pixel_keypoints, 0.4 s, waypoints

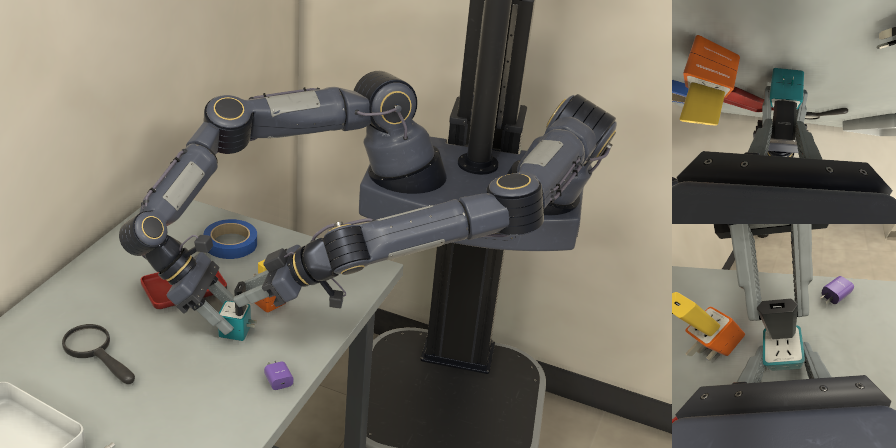R -195 172 1828, 67 70 26, -22 52 -82, 50. L -163 124 1789, -81 36 46, -22 53 -82, 33. Camera 1983, 3 -84 -55

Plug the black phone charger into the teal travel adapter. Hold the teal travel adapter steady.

R349571500402617505386660495 L462567500403619495416583505
